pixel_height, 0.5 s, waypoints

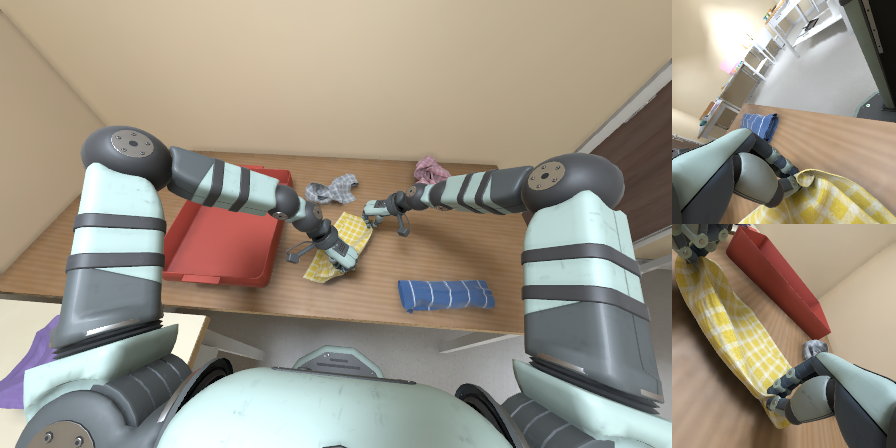R 110 599 414, -5 100 2, -91 -5 42, 0, tips 12 31 105, 20 40 105, 7 41 105, -8 36 47. L 18 575 246, 0 100 1, -91 0 41, 0, tips 11 -27 104, 16 -38 104, 4 -37 104, -9 -36 47. Base. Head 5 55. Camera 638, 0 82 57, 100 0 0

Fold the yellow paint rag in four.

R365217059498494495500t502521491i497492496m498492495r500500500 L342269063t504482493i500509495m501506496r500500500 B500500500
